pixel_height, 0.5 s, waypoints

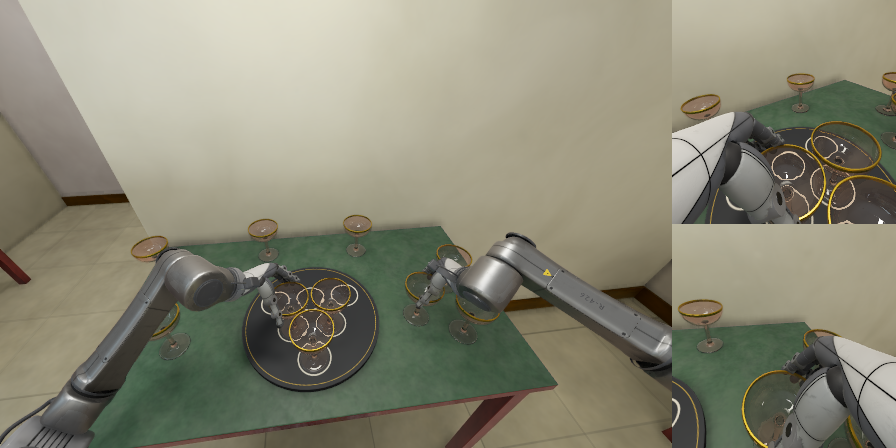R 230 536 450, -38 90 22, 49 0 87, 94, tips 9 -6 134, 24 107 137, 6 101 135, -11 100 131. L -117 523 399, 49 87 -5, -9 -1 -100, 104, tips 9 10 133, 25 -111 135, 7 -112 136, -12 -112 131. Base. Camera 660, 0 60 80, 100 0 0

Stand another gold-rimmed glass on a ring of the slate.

R422281138499500499481t500522503i500492502m500491500r500502500 L286293153501499500500t500500501i500499500m500500500r500500500 B500500500
